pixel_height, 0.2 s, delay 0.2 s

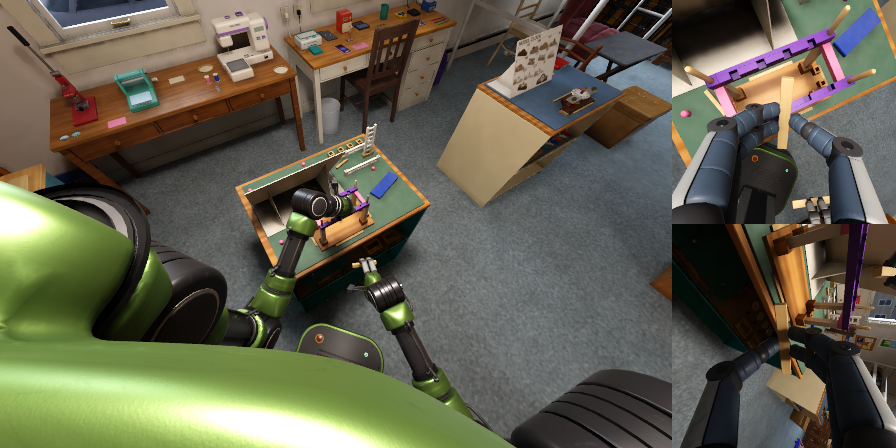R 102 794 281, -14 57 81, -10 -82 56, 7, tips 0 -13 145, 12 12 147, -12 12 147. L 13 701 449, 4 89 45, 100 -6 3, 7, tips 0 13 145, 12 -12 146, -12 -11 146. Base. Camera 934, 0 87 49, 100 0 0

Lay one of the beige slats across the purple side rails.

R364264139500500500493t500508497i500493498m500493498 L342199217464461472493t500491496i500506498m500508497 B500500500
